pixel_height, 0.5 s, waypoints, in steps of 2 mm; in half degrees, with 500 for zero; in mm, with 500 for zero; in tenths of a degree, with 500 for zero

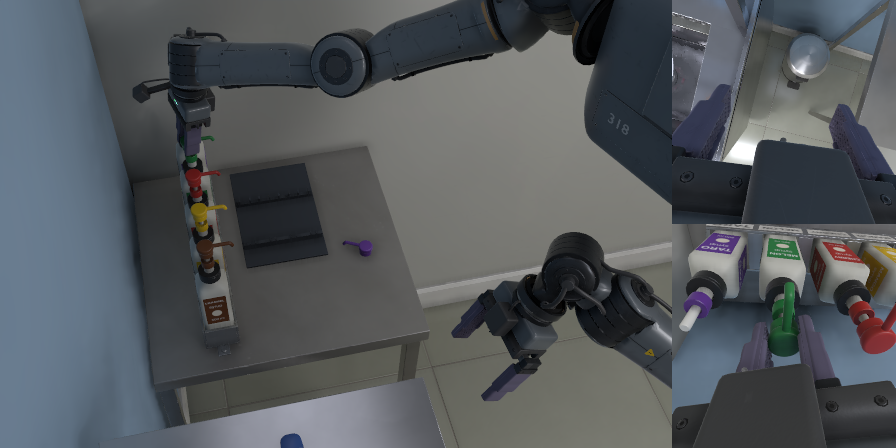R -281 1203 1164, -13 99 -7, 46 0 -89, 27. L 202 1059 603, -47 87 -16, -31 0 95, 94. Base. Camera 2243, 0 78 62, 100 0 0

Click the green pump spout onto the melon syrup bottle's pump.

R188144516500500500516 L478360592 B500500500
